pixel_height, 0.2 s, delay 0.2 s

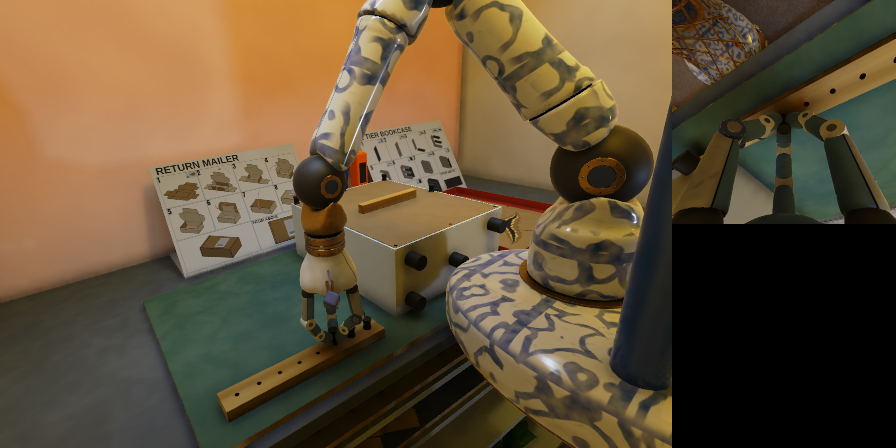R -32 378 504, 0 100 1, -90 0 43, 6, tips 0 -11 146, 10 5 146, -9 5 146. Base. Camera 434, -3 35 93, 100 7 0

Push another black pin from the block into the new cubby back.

R329297118500500500504t500518489i478487483m523487482 B500500500
